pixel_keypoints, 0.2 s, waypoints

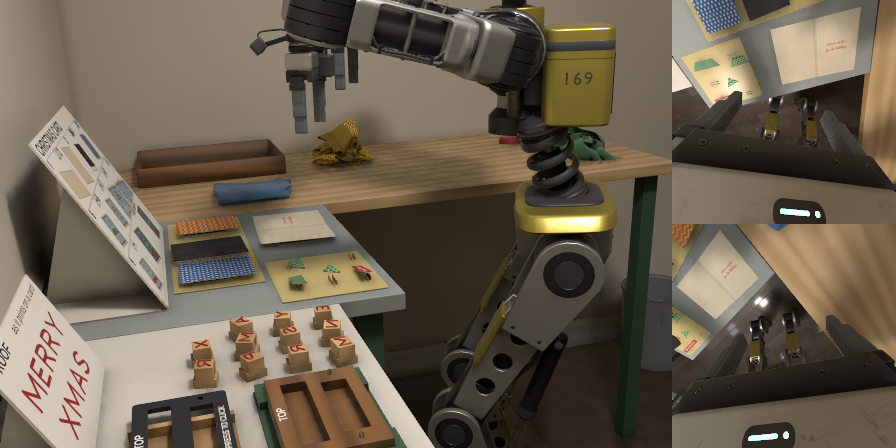R 23 -302 1485, 5 95 30, 24 -30 92, 110. L -44 -184 1255, 5 95 30, 24 -30 92, 110. Base. Camera 419, -5 -95 -30

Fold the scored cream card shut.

R507197500503291500517280500 L470242501484336501464354501 B503500526
